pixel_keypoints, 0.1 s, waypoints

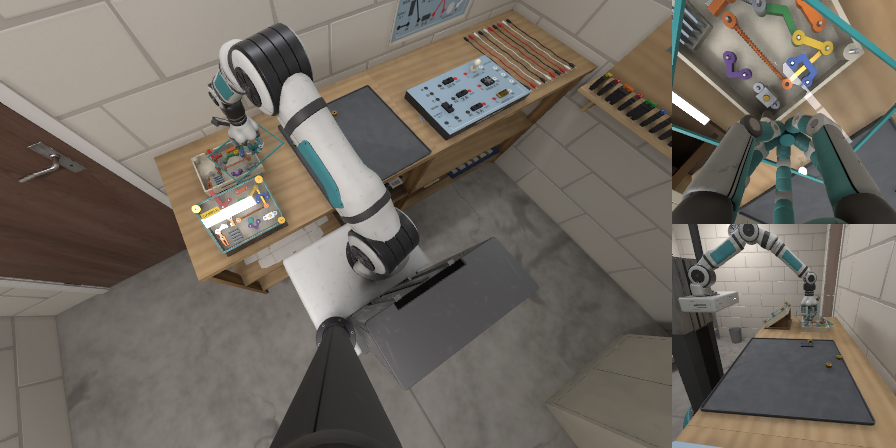R -332 -299 893, -2 34 94, 91 -38 16, 14, tips 0 -12 145, 15 -5 146, 11 15 146, -9 11 146, -11 -4 145. Base. Camera 824, 0 -36 -93

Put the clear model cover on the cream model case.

R390360494400394497406393493t500520487i472512478m481476478r519477479l526509479 B500500500
